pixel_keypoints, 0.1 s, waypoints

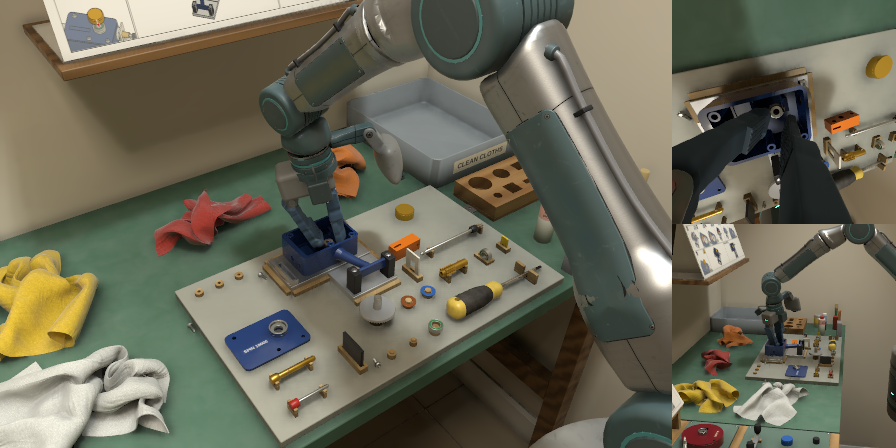R -2 18 1012, 22 76 61, 97 -25 -5, 19. Base. Camera 695, 0 -80 -60

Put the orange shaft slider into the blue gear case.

R480420496486514495509505495 B499500500
